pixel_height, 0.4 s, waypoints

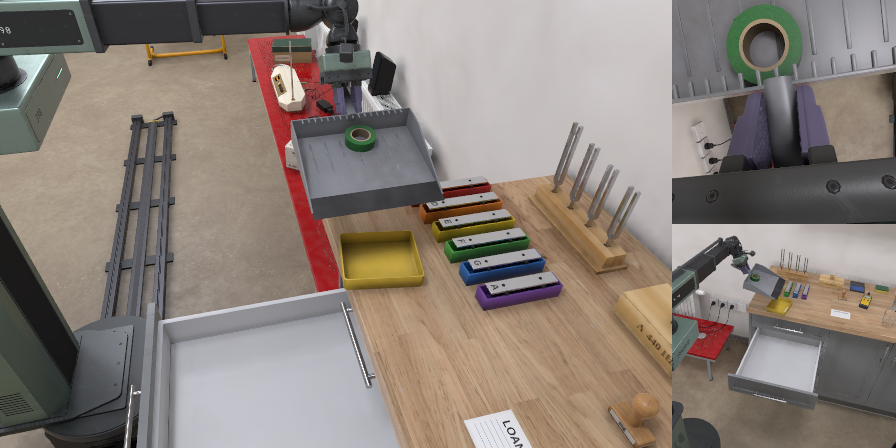R 27 443 886, 11 89 -45, -97 0 -24, 22. Base. Camera 963, 0 65 76, 100 0 0

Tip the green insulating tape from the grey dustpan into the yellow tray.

R348115501543500510478 B500500500
